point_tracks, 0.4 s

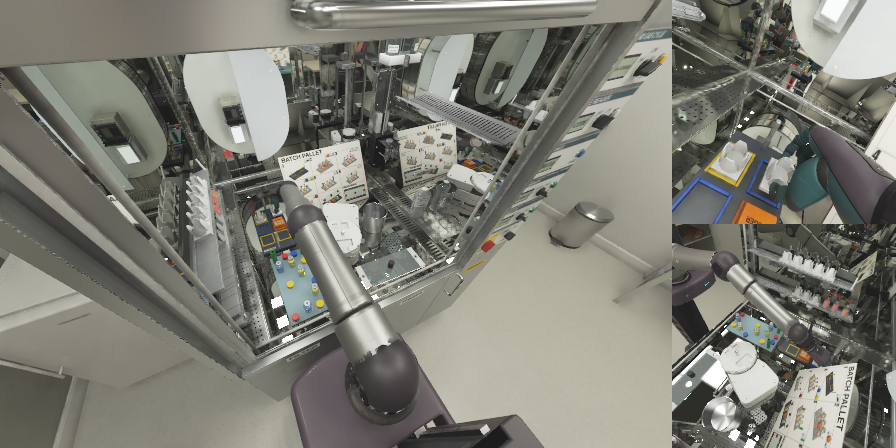R -295 -79 1074, -25 65 72, -42 -74 53, 21, tips 15 22 125, 15 72 125, 6 45 63, -11 43 56, -22 41 51. Base. Camera 784, 0 -70 -72
0: (274.8, 187.5, 0.988)
1: (274.6, 209.7, 1.064)
2: (272.3, 203.6, 1.085)
3: (0.015, 0.022, 0.125)
4: (0.015, 0.072, 0.125)
5: (0.006, 0.045, 0.063)
6: (-0.011, 0.043, 0.056)
7: (-0.022, 0.041, 0.051)
base: (0.000, 0.000, 0.000)

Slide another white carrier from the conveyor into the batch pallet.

0: (273.9, 187.3, 0.987)
1: (273.6, 208.7, 1.065)
2: (272.1, 204.9, 1.079)
3: (0.015, 0.033, 0.123)
4: (0.016, 0.061, 0.123)
6: (-0.011, 0.043, 0.055)
7: (-0.021, 0.041, 0.051)
